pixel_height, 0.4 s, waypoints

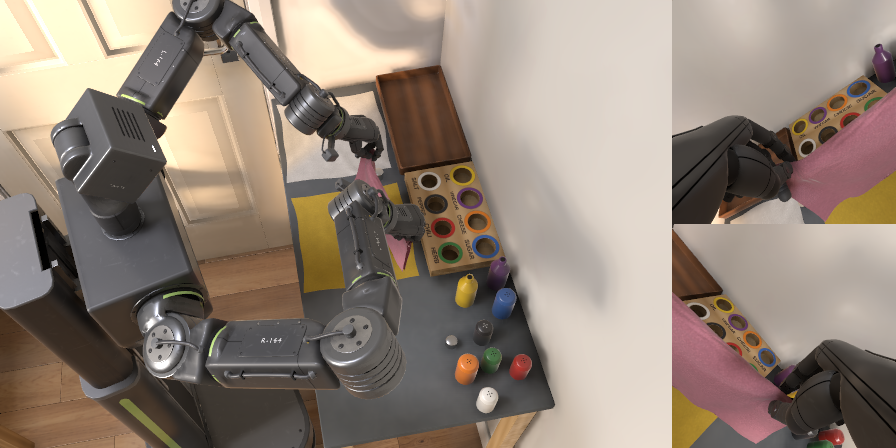R 58 1103 647, -1 100 0, 93 1 37, 0, tips 13 33 103, 14 46 104, 5 38 53, -8 36 47, -18 35 43. L -9 1089 823, 0 100 0, -93 0 -36, 0, tips 15 -48 99, 20 -56 105, 4 -27 98, -9 -36 47, -18 -35 43. Base. Camera 1311, -5 85 52, 100 6 0

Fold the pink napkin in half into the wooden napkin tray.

R403233208500500500500t501510496i502490496m500500500r500500500l500500500 L364155221500500500500t502487492i498516495m500501500r500500500l500501501 B581496586
